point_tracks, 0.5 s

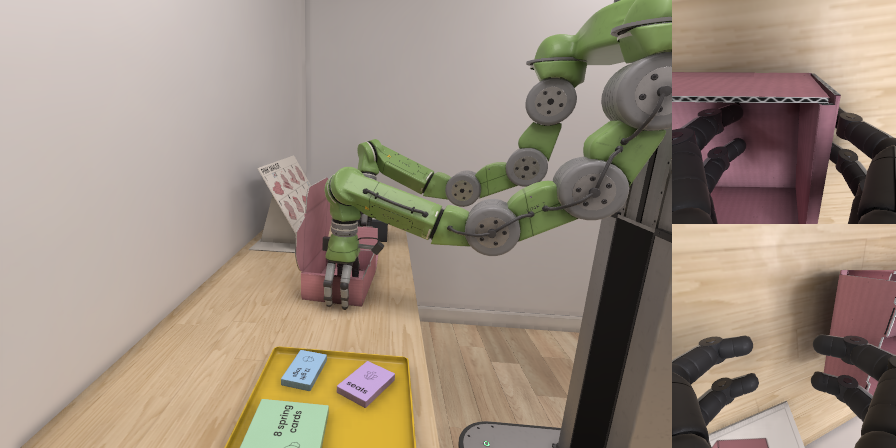R 72 23 1223, -15 98 -12, -19 -14 -97, 48, tips 19 -32 131, 18 31 131, -18 32 131, -18 -31 130. L 14 163 930, -3 96 28, -26 27 -93, 74, tips 19 45 147, 18 -45 146, -18 -46 146, -18 45 146. Base. Camera 418, 1 -96 -26
0: (363.9, 192.7, 1.237)
1: (359.6, 231.7, 1.256)
2: (356.8, 229.0, 1.191)
3: (0.019, -0.032, 0.131)
4: (0.018, 0.031, 0.131)
5: (-0.018, 0.032, 0.131)
6: (-0.018, -0.031, 0.130)
10: (342.8, 244.2, 0.896)
11: (335.8, 301.3, 0.886)
12: (345.6, 284.1, 0.973)
13: (0.019, 0.045, 0.147)
14: (0.018, -0.045, 0.146)
15: (-0.018, -0.046, 0.146)
16: (-0.018, 0.045, 0.146)
base: (0.000, 0.000, 0.000)

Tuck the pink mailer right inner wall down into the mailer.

0: (360.2, 202.6, 1.201)
1: (355.8, 243.0, 1.214)
2: (352.7, 239.6, 1.148)
4: (0.018, 0.032, 0.131)
5: (-0.018, 0.031, 0.131)
10: (344.7, 251.6, 0.905)
11: (336.4, 309.7, 0.882)
12: (346.8, 291.2, 0.985)
13: (0.018, 0.045, 0.146)
14: (0.018, -0.059, 0.149)
16: (-0.018, 0.045, 0.147)
